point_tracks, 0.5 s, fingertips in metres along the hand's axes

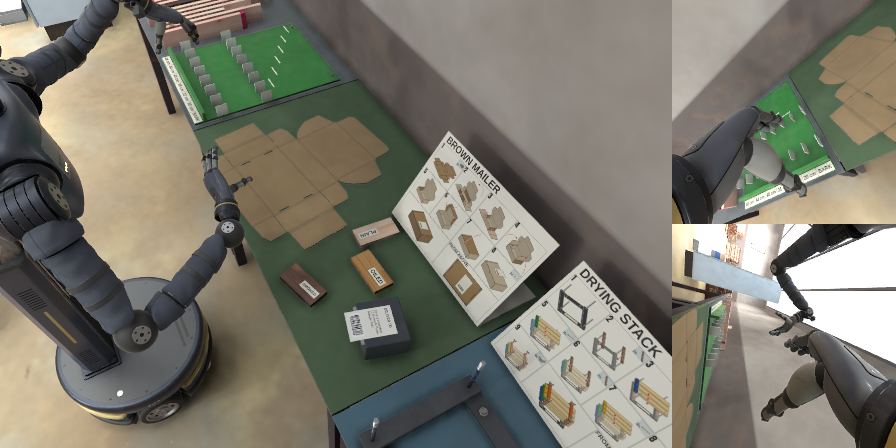R -291 -156 1339, 34 -66 67, -82 -56 -14, 96, tips 15 -12 123, 21 106 124, 4 106 125, -13 107 122, -28 104 102. L -484 -544 1475, 0 62 79, -88 38 -29, 96, tips 15 12 123, 21 -106 124, 4 -106 125, -13 -107 122, -28 -104 102. Base. Camera 1933, 0 -61 -79
0: (207.2, 193.5, 1.259)
1: (247.4, 178.5, 1.347)
2: (211.9, 154.3, 1.331)
3 thumb: (0.015, -0.012, 0.123)
4 index: (0.021, 0.106, 0.124)
5 middle: (0.004, 0.106, 0.125)
6 ring: (-0.013, 0.107, 0.122)
7 little: (-0.028, 0.104, 0.102)
10: (165.3, 6.2, 1.380)
11: (157.5, 49.5, 1.457)
12: (194.6, 39.2, 1.492)
13 thumb: (0.015, 0.012, 0.123)
14 index: (0.021, -0.106, 0.124)
15 middle: (0.004, -0.106, 0.125)
16 ring: (-0.013, -0.107, 0.122)
17 little: (-0.028, -0.104, 0.102)
base: (0.000, 0.000, 0.000)

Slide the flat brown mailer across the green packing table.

0: (211.1, 205.2, 1.253)
1: (241.9, 202.3, 1.373)
2: (222.8, 166.1, 1.328)
10: (165.3, 6.1, 1.380)
11: (157.5, 49.5, 1.457)
12: (194.6, 39.2, 1.491)
